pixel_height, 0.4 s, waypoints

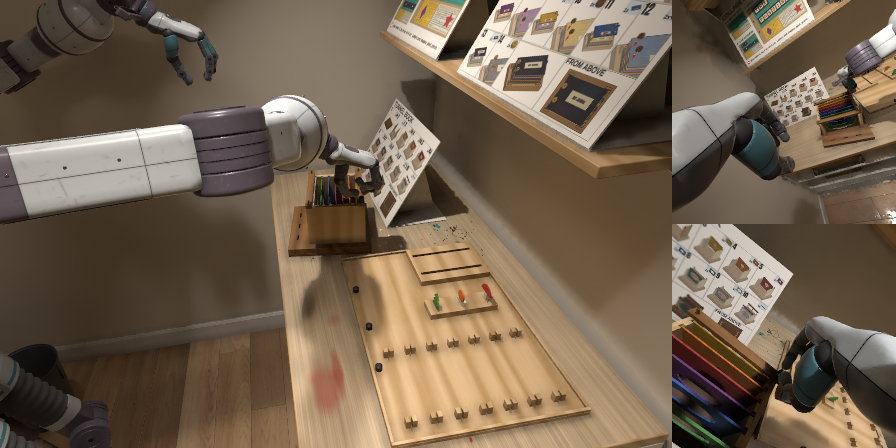R 41 570 1015, 11 99 -1, 98 -10 16, 0, tips 24 42 134, 27 68 136, 9 54 93. L -386 282 1200, 10 99 4, -94 11 -33, 30, tips 21 -33 153, 30 -83 155, 6 -83 155. Base. Camera 746, -3 54 84, 100 5 0

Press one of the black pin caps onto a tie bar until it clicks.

R361196173t500508500i500498500m500500499 L197075463500500500499t500500500 B501500500
